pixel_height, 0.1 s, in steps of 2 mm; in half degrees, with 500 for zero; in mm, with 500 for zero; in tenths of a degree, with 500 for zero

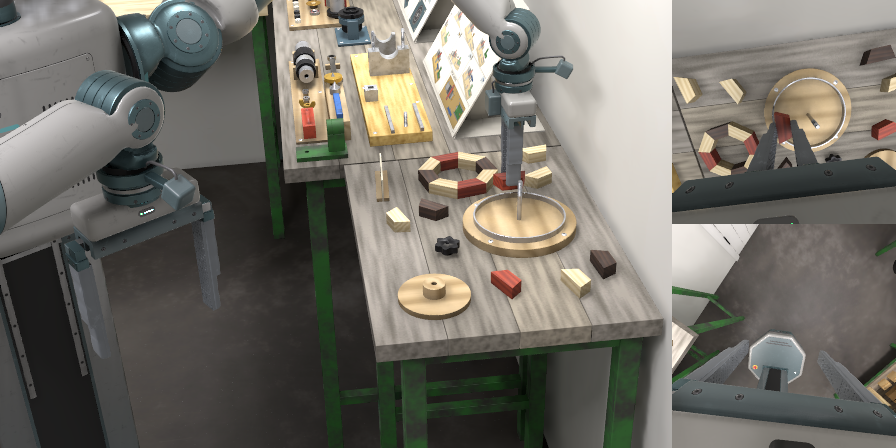R -244 680 957, 0 100 0, -81 0 -59, 128. L 254 880 1628, 0 100 0, 10 0 -100, 25. Base. Camera 1760, -3 51 86, 100 6 0

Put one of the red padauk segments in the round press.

R156319540500500500500 L512173440500502499476 B500500500
